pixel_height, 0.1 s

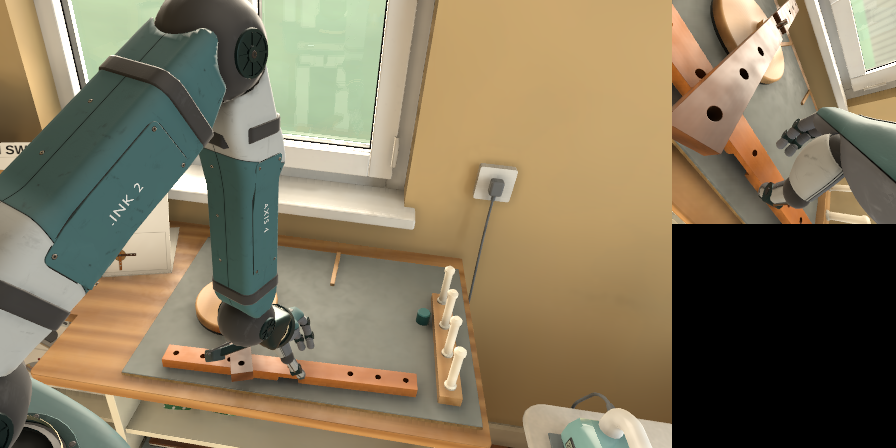R -16 649 569, 39 92 -3, 7 0 100, 49, tips 15 15 124, 23 79 125, 6 79 125. Base. Camera 706, 4 54 84, 100 -7 0

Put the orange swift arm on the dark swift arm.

R302358054500500500501t500500500i500500500m500499500 B500500500
